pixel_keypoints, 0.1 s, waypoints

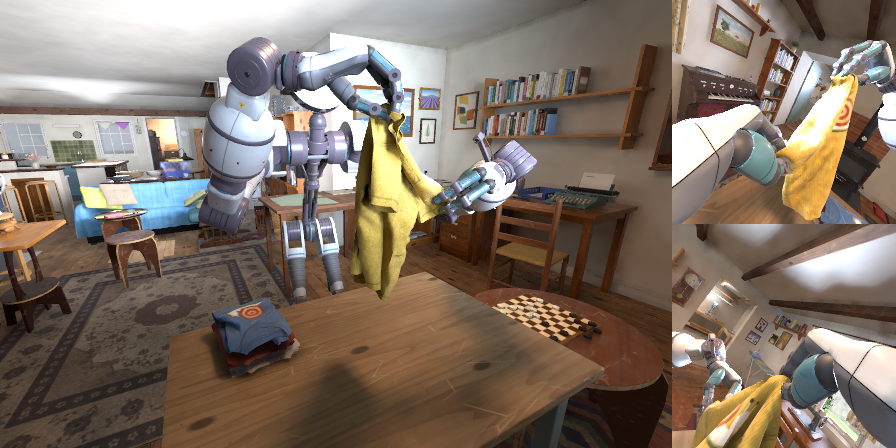R 95 -209 555, 70 71 11, 70 -65 -27, 0, tips 20 53 152, 29 68 155, 6 68 154. L 237 -50 679, -84 52 14, 11 -9 99, 0, tips 22 -55 150, 31 -70 155, 6 -68 152. Base. Camera 1308, -2 -96 -27

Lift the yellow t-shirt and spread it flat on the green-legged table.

R505259510545340507555324502t503512496i500489496m500495498 L652408499606459503608458503t504473487i498523490m501506498 B500500500
